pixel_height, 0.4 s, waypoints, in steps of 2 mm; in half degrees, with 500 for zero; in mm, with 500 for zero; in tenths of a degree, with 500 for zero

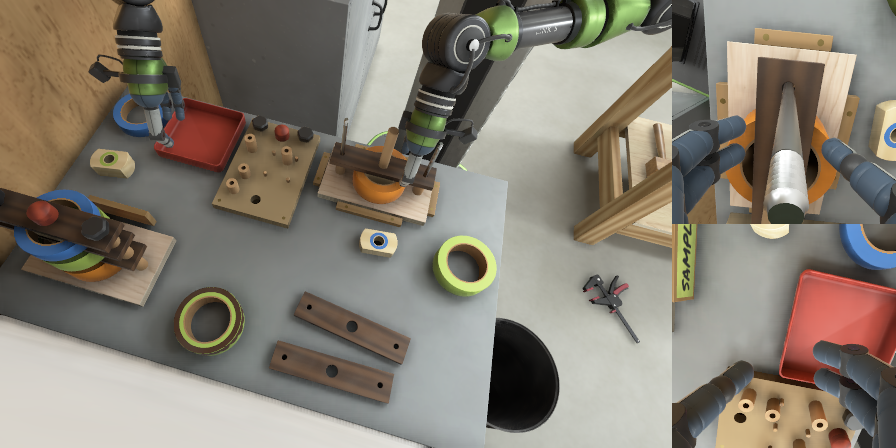R -269 563 451, -4 100 -1, -3 1 100, 44, tips 0 -32 146, 12 30 147, -12 30 147. L 175 599 410, -1 100 3, -26 3 -96, 57, tips 0 37 145, 12 -36 147, -12 -37 147. Base. Camera 1521, 5 91 42, 100 -6 0

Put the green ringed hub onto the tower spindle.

R109114494503510497512t500494500i500506500m500506500 L429131511500500500501t500500500i500499500m500500500 B500501500
